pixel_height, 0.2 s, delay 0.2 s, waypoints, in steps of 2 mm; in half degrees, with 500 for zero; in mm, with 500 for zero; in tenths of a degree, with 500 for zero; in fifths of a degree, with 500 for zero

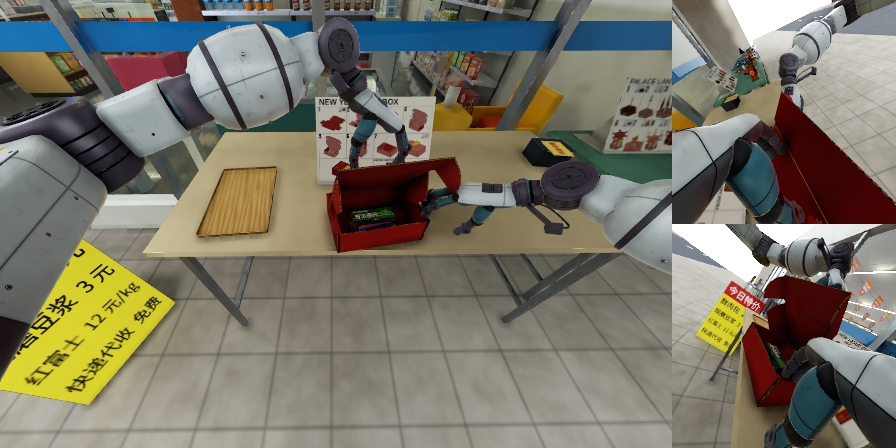R 301 460 429, -31 94 17, -86 -35 37, 87, tips 22 5 154, 30 111 155, 5 114 155. L 100 318 486, -5 99 -15, -99 -6 -9, 84, tips 21 -5 153, 29 -108 154, 6 -111 154. Base. Head 0 48. Camera 1345, 0 74 67, 100 0 0

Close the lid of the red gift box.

R451218445495501496495t500499500i500500499m501488500 L374162516498489501501t500500500i503497500m500501500 B500500500
